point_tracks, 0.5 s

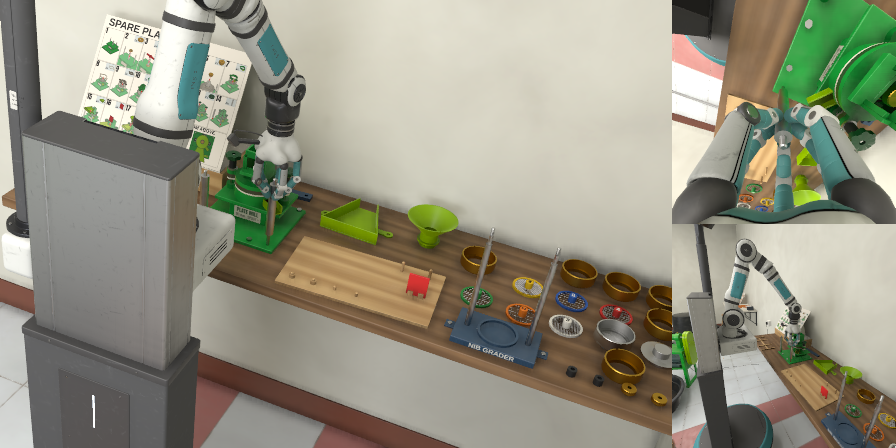R -140 -75 1891, -13 83 54, 77 -25 59, 14, tips 0 -16 146, 14 -5 147, 8 11 147, -9 12 146, -15 -5 147. Base. Camera 1119, 13 -84 -53
0: (277.9, 142.1, 1.827)
1: (266.4, 191.3, 1.881)
2: (278.7, 187.8, 1.901)
3: (0.000, -0.016, 0.146)
4: (0.014, -0.005, 0.147)
5: (0.008, 0.011, 0.147)
6: (-0.009, 0.012, 0.146)
7: (-0.015, -0.005, 0.147)
base: (0.000, 0.000, 0.000)

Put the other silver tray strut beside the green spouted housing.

0: (277.2, 146.6, 1.832)
1: (268.3, 194.8, 1.890)
2: (275.6, 192.7, 1.902)
3: (0.000, -0.003, 0.139)
4: (-0.005, 0.000, 0.136)
5: (-0.002, -0.005, 0.136)
6: (0.001, -0.001, 0.136)
7: (0.003, 0.002, 0.136)
